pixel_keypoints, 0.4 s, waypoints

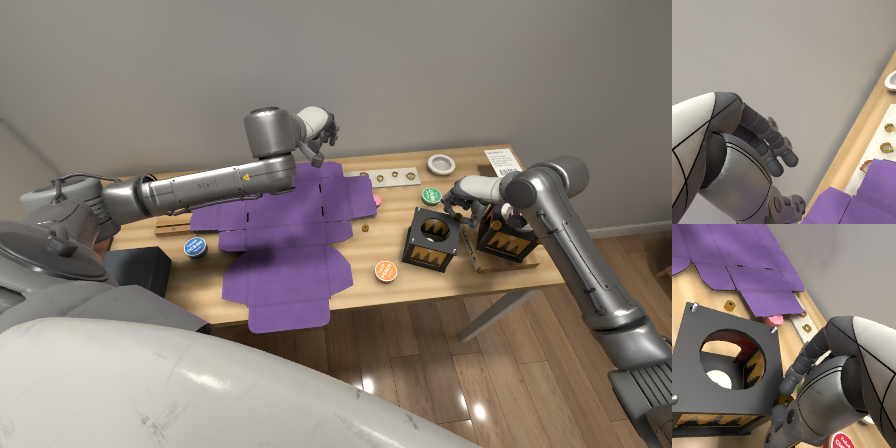R 289 -14 740, 0 56 83, -71 -58 40, 3, tips 17 37 122, 19 65 124, 7 48 68, -11 46 60. L -28 -185 749, 10 28 95, -46 86 -21, 27, tips 15 -29 134, 26 -72 136, 7 -72 135, -11 -44 71. Base. Head 24 56. Camera 1511, 0 -56 -83

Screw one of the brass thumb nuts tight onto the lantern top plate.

R638441503621494503619487502t503522491i504478487m500500500 L479338501482398500493370502t500500500i500500500m500501500r500500500 B500500500 E499500
